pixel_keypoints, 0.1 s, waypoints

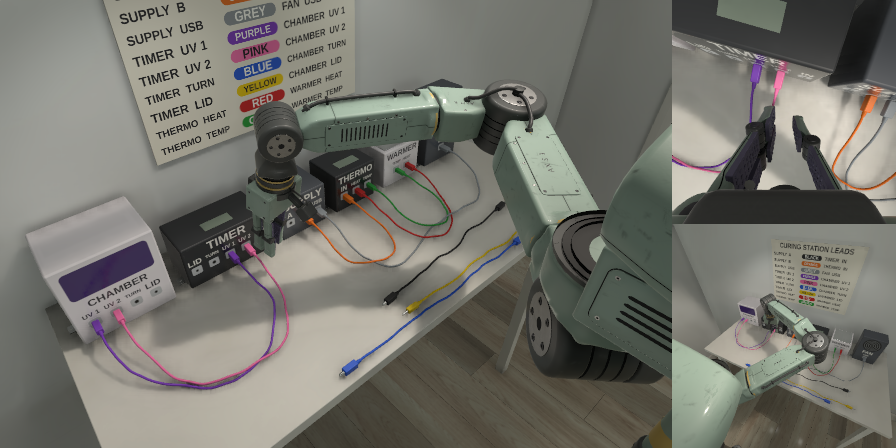R -122 29 851, -14 68 72, 59 -52 61, 22. Base. Camera 647, -3 -77 -63

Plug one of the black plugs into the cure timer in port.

R452447495440530490452509494 B500500500
